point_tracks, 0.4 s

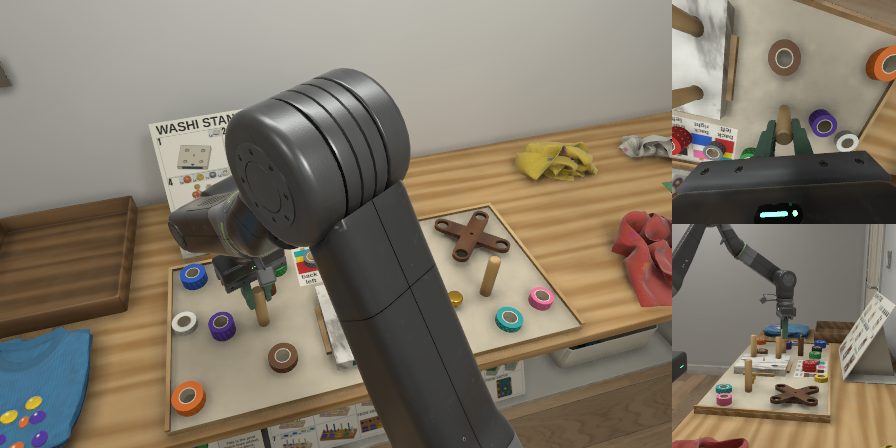R -140 133 817, 3 74 68, -83 40 -40, 21. Base. Camera 741, -3 -73 -68
0: (246.9, 250.7, 0.736)
1: (267.6, 291.4, 0.825)
2: (247.2, 301.9, 0.809)
base: (0.000, 0.000, 0.000)

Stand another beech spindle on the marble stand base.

0: (258.1, 228.8, 0.698)
1: (276.1, 275.2, 0.785)
2: (260.0, 283.3, 0.773)
